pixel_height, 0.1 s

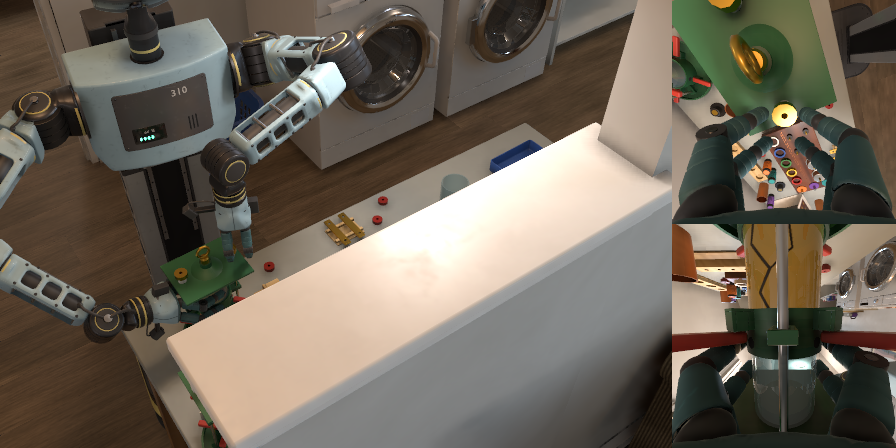R -280 1187 989, 81 21 54, -56 0 83, 68, tips 19 -42 131, 19 43 131, -19 38 131, -19 -38 131. L -213 1099 1025, 0 100 0, -16 0 99, 31, tips 18 23 131, 19 -23 131, -19 -20 130, -19 20 130. Base. Camera 1343, -1 71 70, 100 2 0

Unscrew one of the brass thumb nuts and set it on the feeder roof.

R208288156500500500485t500533493i503451483m503453482r503546484 L236249244500567500498t500498500i500502500m500500501r500501501 B500500500
